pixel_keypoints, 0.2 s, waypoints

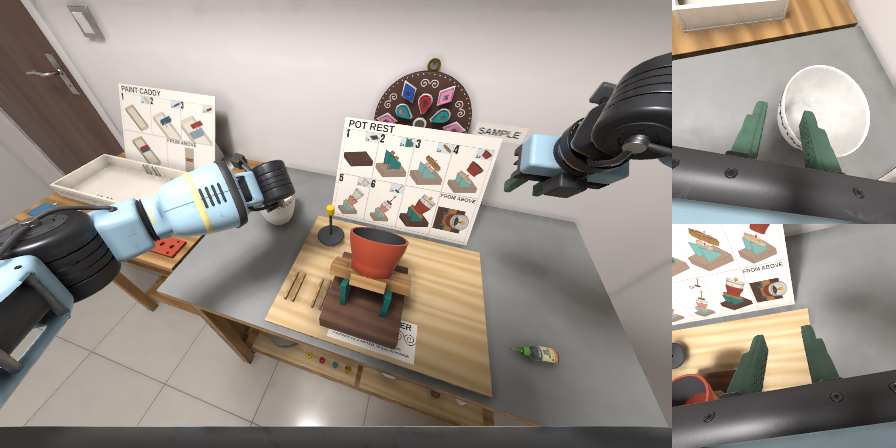R 331 -65 438, 14 21 97, 97 18 -18, 36. L -207 -68 674, -41 6 91, 76 -52 38, 34. Base. Head 0 47. Camera 1344, 0 -68 -73

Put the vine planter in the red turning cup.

R742394500669440500704447500 L430449499432454499414468499 B500500500
